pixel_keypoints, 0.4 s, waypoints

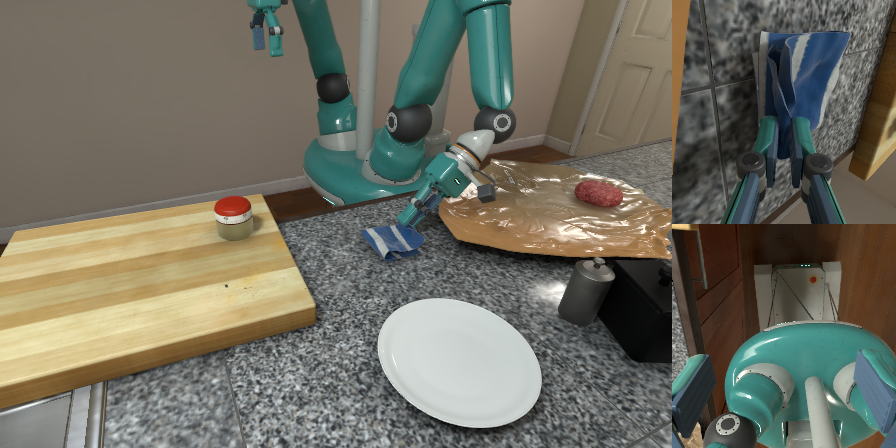R -147 -368 840, -1 85 53, -47 -47 75, 96. L 139 -8 745, -65 75 13, -64 -45 -62, 8. Camera 420, 1 -85 -53

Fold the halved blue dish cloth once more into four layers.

R426149500 L614420500565484494577499506
